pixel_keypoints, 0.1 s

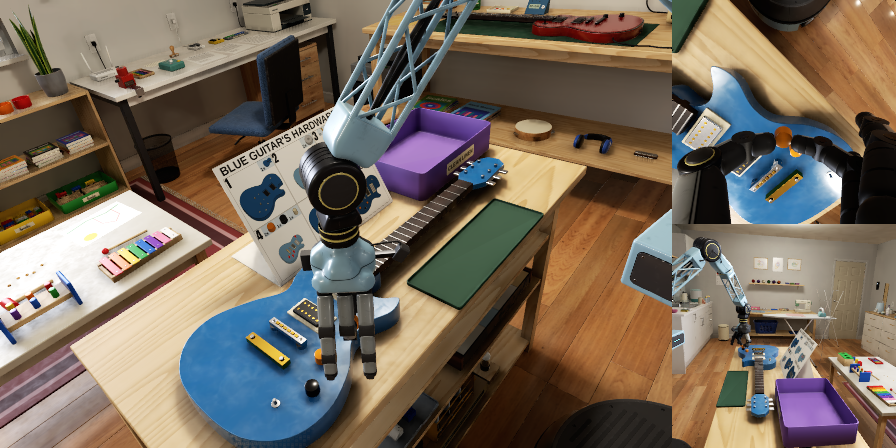R 27 165 783, 12 83 55, -5 56 -83, 17, tips 0 -22 158, 30 101 174, 0 19 160, -30 100 174. Camera 698, -12 -81 -57

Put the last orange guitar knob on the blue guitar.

R473592458484666454483682469t500503498i500500500m500494497r500500500
